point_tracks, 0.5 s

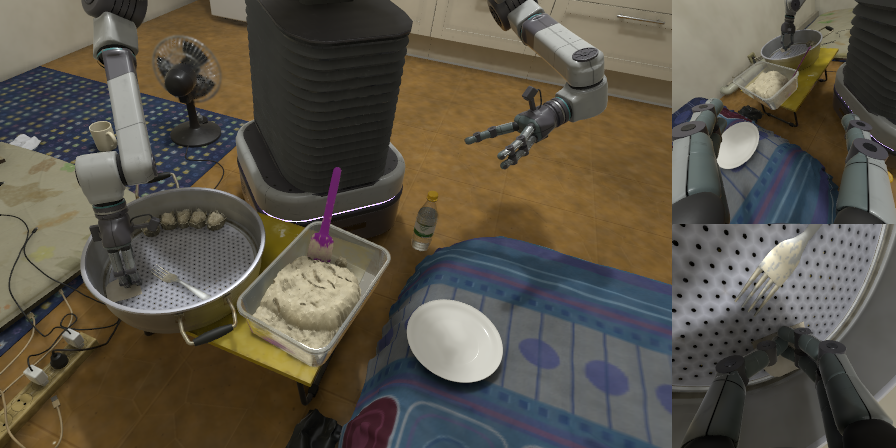R -434 119 906, 8 92 38, 32 34 -89, 0, tips 0 -4 144, 12 1 146, -12 1 146. L 328 -163 923, -88 47 4, -19 -44 88, 126, tips 0 75 145, 12 -74 147, -12 -74 147. Camera 994, 5 -73 -68
0: (115.4, 227.0, 0.860)
1: (131.4, 276.6, 0.915)
2: (130.3, 280.9, 0.897)
3: (0.000, -0.004, 0.144)
4: (0.012, 0.001, 0.146)
5: (-0.012, 0.001, 0.146)
10: (536.7, 121.1, 0.917)
11: (470.8, 138.8, 0.987)
12: (504.8, 157.8, 0.858)
13: (0.000, 0.075, 0.145)
14: (0.012, -0.074, 0.147)
15: (-0.012, -0.074, 0.147)

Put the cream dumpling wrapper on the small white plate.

0: (114.4, 223.0, 0.870)
1: (127.9, 272.8, 0.923)
2: (125.8, 277.2, 0.905)
3: (0.000, 0.002, 0.141)
4: (0.012, -0.005, 0.143)
5: (-0.012, -0.005, 0.143)
10: (536.7, 121.1, 0.918)
11: (470.8, 138.8, 0.987)
12: (504.9, 157.8, 0.858)
